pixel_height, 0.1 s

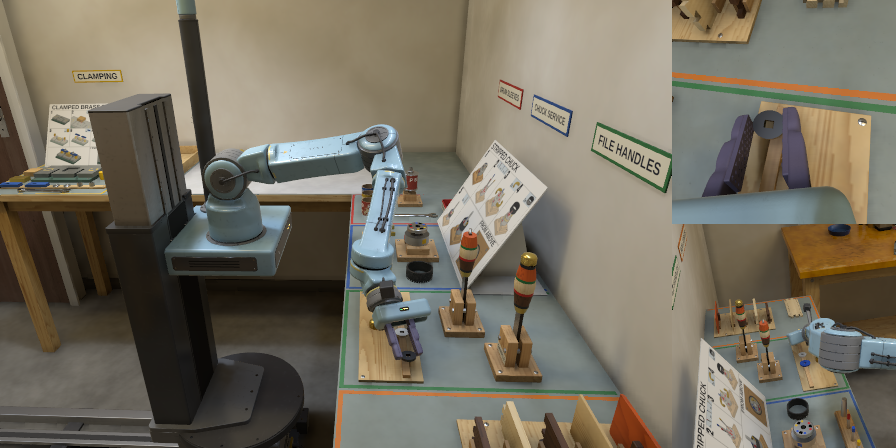R 104 547 658, 21 53 -82, -97 -1 -26, 28. Base. Camera 592, -1 41 91, 100 2 0

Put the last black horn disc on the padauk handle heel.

R406330079500478500494 B500500500
